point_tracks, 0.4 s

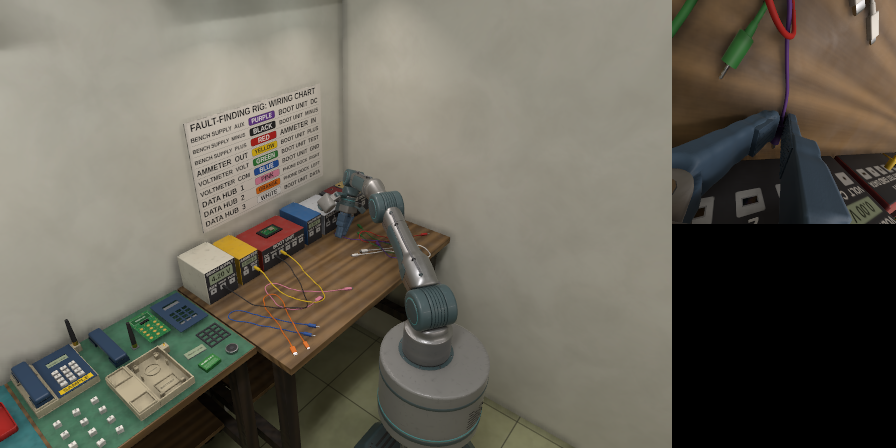R 15 47 2036, -24 96 17, -55 1 -83, 8. Base. Camera 1087, -1 -86 -51
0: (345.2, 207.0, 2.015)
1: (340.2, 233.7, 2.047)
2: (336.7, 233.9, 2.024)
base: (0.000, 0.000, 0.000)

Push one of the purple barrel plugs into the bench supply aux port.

0: (344.5, 208.4, 2.015)
1: (340.2, 234.8, 2.053)
2: (335.9, 235.2, 2.025)
